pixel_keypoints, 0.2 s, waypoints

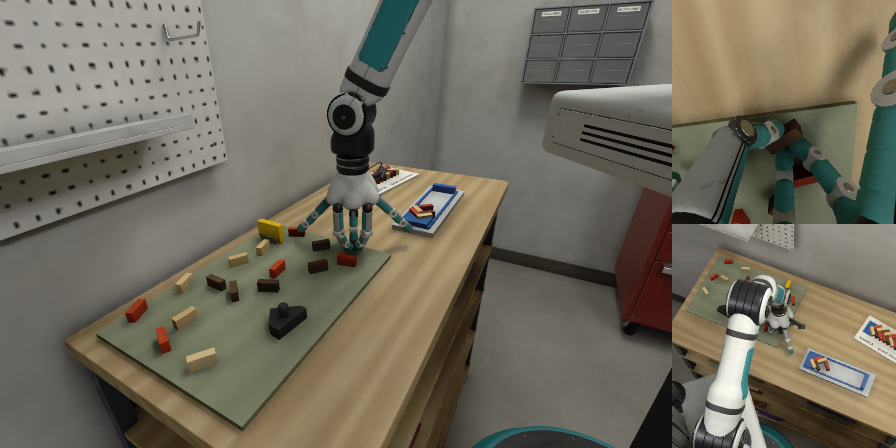R 35 35 731, 3 89 45, -6 45 -89, 10, tips 0 -14 147, 112 -36 130, 7 10 147, -7 11 147, -110 -36 132. Base. Camera 1207, -3 -89 -45

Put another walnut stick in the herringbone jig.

R516438497516518492516526504t500508496i495502504m497495497r502495497l506502505 B500500500
